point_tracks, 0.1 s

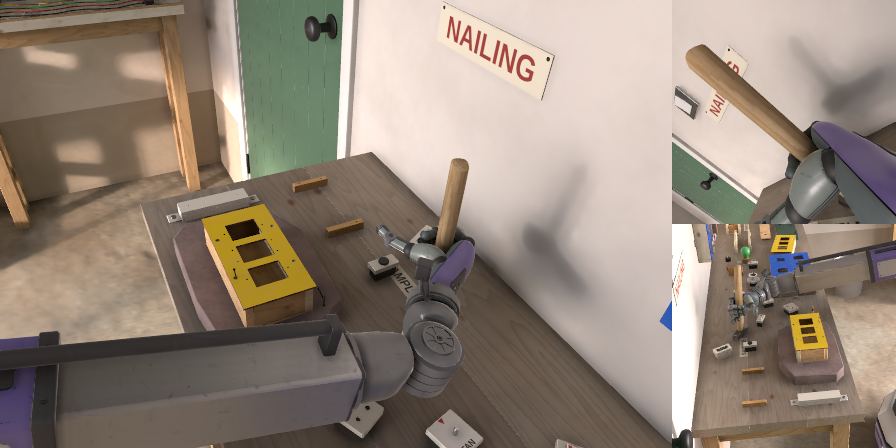R 122 -2 777, -41 -57 71, 91 -23 34, 33, tips 16 -12 122, 20 36 84, 6 36 86, -9 33 82, -29 52 85. Base. Camera 601, 3 -79 -62
0: (468.8, 275.6, 0.692)
1: (404.0, 226.1, 0.768)
2: (435.7, 217.6, 0.786)
3: (0.016, -0.012, 0.122)
4: (0.020, 0.036, 0.084)
5: (0.006, 0.036, 0.086)
6: (-0.009, 0.033, 0.082)
7: (-0.029, 0.052, 0.085)
base: (0.000, 0.000, 0.000)

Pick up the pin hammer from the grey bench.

0: (468.7, 275.6, 0.692)
1: (405.0, 225.9, 0.769)
2: (434.7, 218.0, 0.785)
4: (0.020, 0.032, 0.075)
5: (0.006, 0.032, 0.077)
6: (-0.009, 0.029, 0.073)
7: (-0.030, 0.048, 0.082)
